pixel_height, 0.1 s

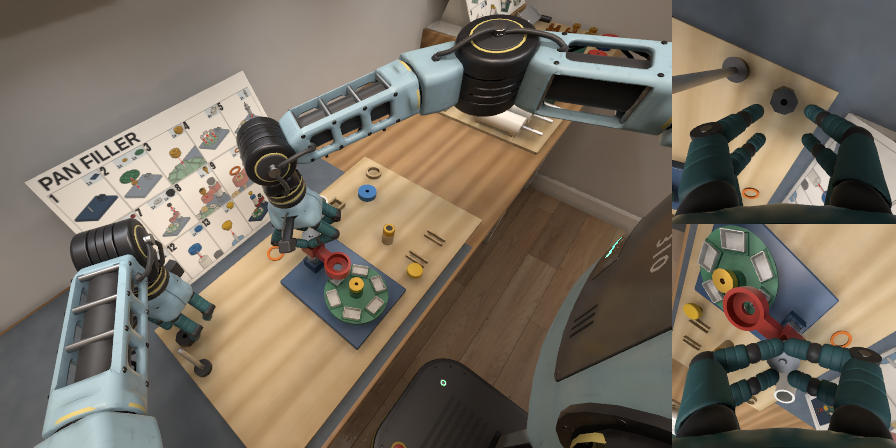R -61 495 345, 17 98 5, -98 17 3, 0, tips 19 -7 108, 19 7 108, -19 11 108, -19 -13 111. L -282 553 220, 0 100 -1, -94 0 33, 41, tips 18 29 131, 19 -29 131, -19 -29 131, -19 29 131. Base. Camera 608, -3 79 61, 100 3 0

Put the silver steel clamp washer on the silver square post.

R312242103t500500499i500499500m500498499r500505497 L185318055500500500501i500500500m500500499r500499500 B500500500
